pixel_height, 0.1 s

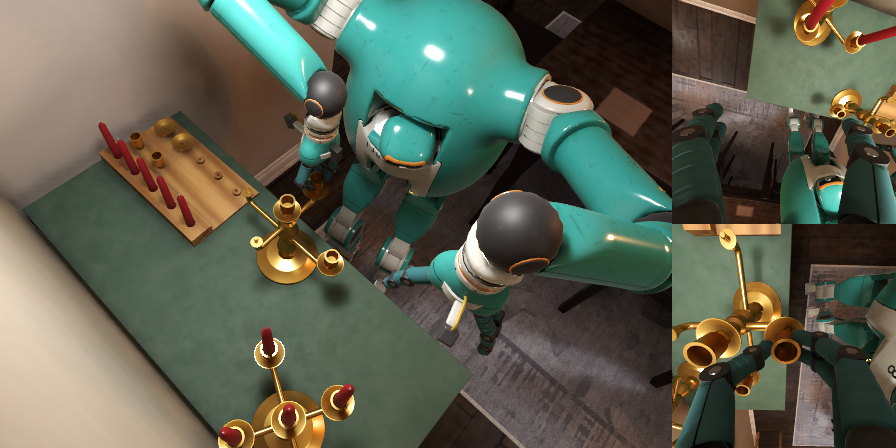R 33 760 509, 0 100 -1, 63 0 78, 21, tips 0 -19 145, 12 18 146, -12 19 147. L 195 572 181, 0 100 0, -85 0 52, 126, tips 0 75 145, 12 -74 147, -12 -74 147. Base. Camera 1014, 9 88 47, 100 -10 0

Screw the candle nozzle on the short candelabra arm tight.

R315177255500554500485t500512496i500493498m500490496 L438309442 B500500500
